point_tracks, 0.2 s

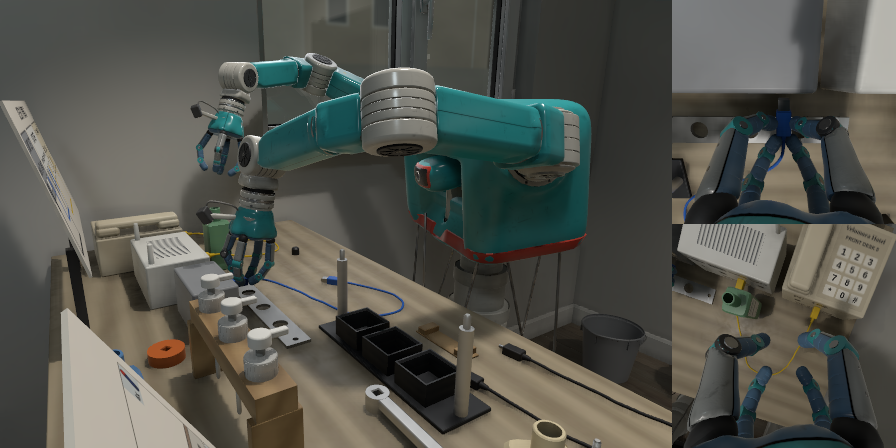R -270 -128 1050, -22 98 0, -11 -2 99, 45, tips 0 -29 123, 29 0 124, 0 29 123, -29 0 123. L -160 94 813, -17 97 16, -96 -20 21, 16, tips 0 17 123, 18 0 123, 0 -12 122, -11 0 122. Base. Camera 351, -1 -96 -27
0: (228.6, 116.3, 1.050)
1: (215.2, 165.9, 1.018)
2: (219.3, 168.6, 1.082)
3: (0.000, -0.029, 0.123)
4: (0.029, 0.000, 0.124)
5: (0.000, 0.029, 0.123)
6: (-0.029, 0.000, 0.123)
10: (254.5, 210.0, 0.794)
11: (235.7, 273.7, 0.817)
12: (254.2, 278.2, 0.809)
13: (0.000, 0.017, 0.123)
14: (0.018, 0.000, 0.123)
15: (0.000, -0.012, 0.122)
16: (-0.011, 0.000, 0.122)
base: (0.000, 0.000, 0.000)

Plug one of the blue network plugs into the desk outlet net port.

0: (228.7, 116.2, 1.050)
1: (215.3, 165.8, 1.018)
2: (219.4, 168.6, 1.082)
6: (-0.030, 0.000, 0.123)
10: (250.6, 210.9, 0.791)
11: (235.5, 275.8, 0.812)
12: (246.3, 278.4, 0.808)
13: (0.000, 0.012, 0.120)
14: (0.010, 0.000, 0.119)
15: (0.000, -0.005, 0.119)
16: (-0.004, 0.000, 0.118)
